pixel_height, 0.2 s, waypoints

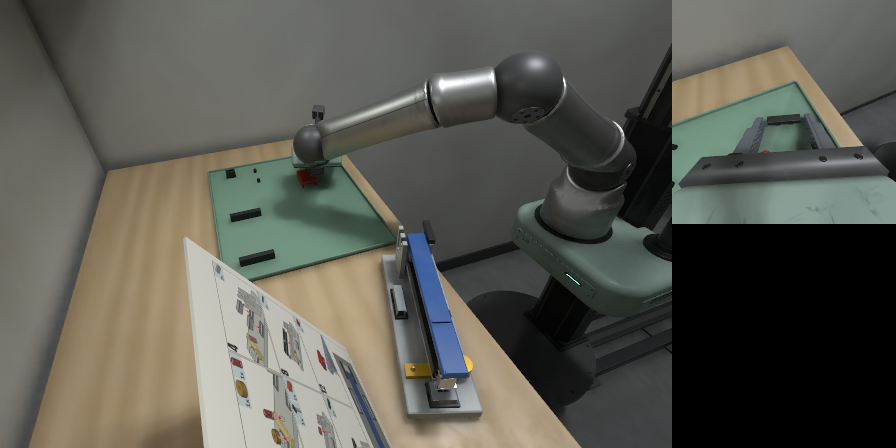R -53 448 820, -1 60 80, 100 0 1, 58. Camera 469, -2 62 78, 100 2 0

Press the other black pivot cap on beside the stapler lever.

R318161020500500500499
